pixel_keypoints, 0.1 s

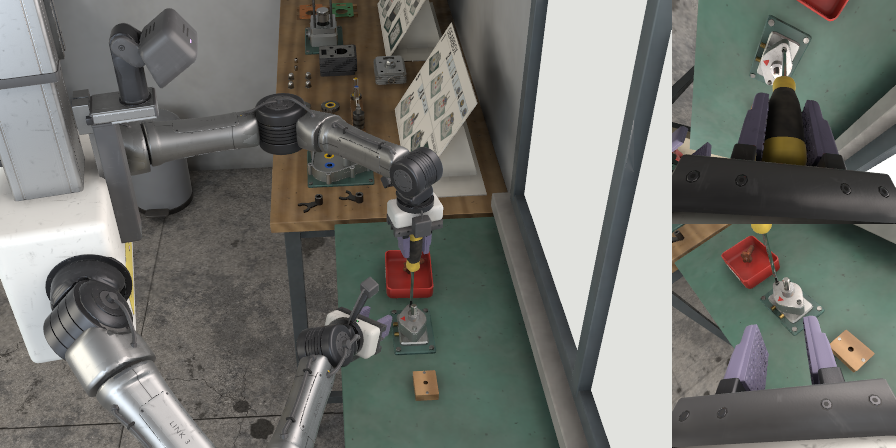R 70 179 1575, 51 -15 85, 84 31 -45, 36. L 150 41 1664, 3 78 62, 96 -19 19, 29. Base. Camera 1280, -4 -78 -62

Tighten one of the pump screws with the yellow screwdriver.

R504670500 L577461503581536499571533507
